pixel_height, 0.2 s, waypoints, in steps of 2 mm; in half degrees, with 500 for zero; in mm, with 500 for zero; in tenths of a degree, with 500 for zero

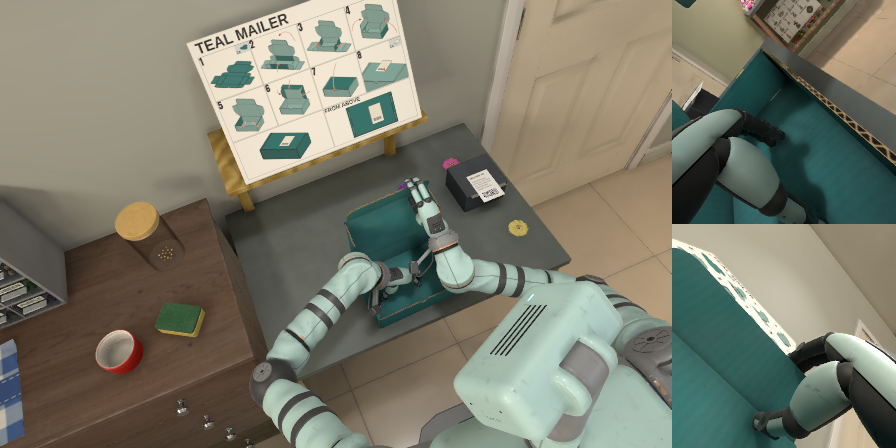R 63 874 635, -37 17 91, -6 -99 15, 43, tips 13 12 105, 18 70 105, 4 66 105. L 31 1103 502, 2 100 2, -91 3 -41, 81, tips 12 9 103, 17 -87 105, 3 -90 105. Base. Camera 1876, -10 84 54, 99 12 0

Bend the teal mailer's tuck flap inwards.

R411195497512499504476t501518497i499487499m500495499 L400292381499500500500t501500500i500498500m501500501 B500500500
